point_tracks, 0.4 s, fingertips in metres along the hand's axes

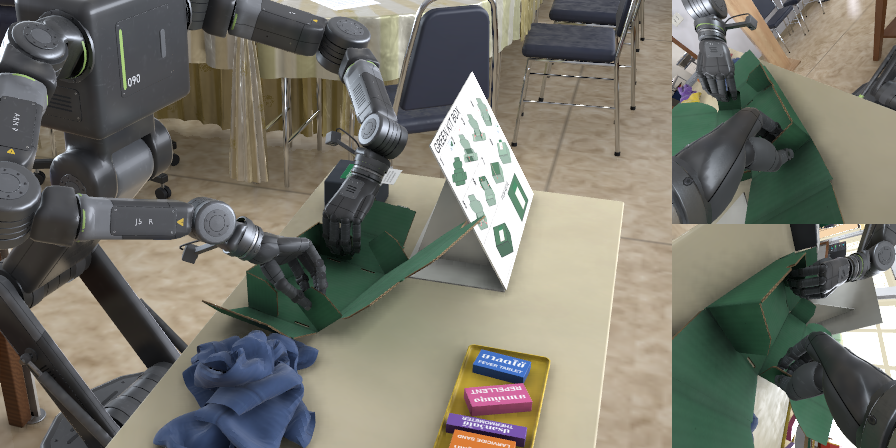R -45 125 1537, 54 84 4, 54 -38 75, 0, tips 15 39 123, 21 50 124, 1 50 125, -12 51 121, -27 49 109. L 7 42 1758, -3 88 47, 59 -36 72, 0, tips 16 -42 124, 22 -54 125, 4 -51 125, -13 -48 120, -27 -50 109. Base. Camera 869, 0 -89 -46
0: (268.0, 237.4, 1.532)
1: (304.1, 301.5, 1.529)
2: (310.9, 296.2, 1.544)
3 thumb: (0.015, 0.039, 0.123)
4 index: (0.021, 0.050, 0.124)
5 middle: (0.001, 0.050, 0.125)
6 ring: (-0.012, 0.051, 0.121)
7 little: (-0.027, 0.049, 0.109)
10: (340.9, 188.2, 1.701)
11: (341.7, 243.5, 1.765)
12: (335.4, 247.5, 1.751)
13 thumb: (0.016, -0.042, 0.124)
14 index: (0.022, -0.054, 0.125)
15 middle: (0.004, -0.051, 0.125)
16 ring: (-0.013, -0.048, 0.120)
17 little: (-0.027, -0.050, 0.109)
base: (0.000, 0.000, 0.000)

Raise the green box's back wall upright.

0: (262.6, 241.9, 1.542)
1: (302.2, 303.3, 1.532)
2: (309.1, 297.9, 1.547)
3 thumb: (0.021, 0.074, 0.103)
4 index: (0.020, 0.033, 0.115)
5 middle: (0.005, 0.036, 0.116)
6 ring: (-0.011, 0.046, 0.119)
10: (340.4, 190.2, 1.705)
11: (341.4, 245.2, 1.769)
12: (335.1, 249.3, 1.755)
13 thumb: (0.011, -0.079, 0.103)
14 index: (0.019, -0.035, 0.116)
15 middle: (0.005, -0.035, 0.115)
16 ring: (-0.011, -0.043, 0.118)
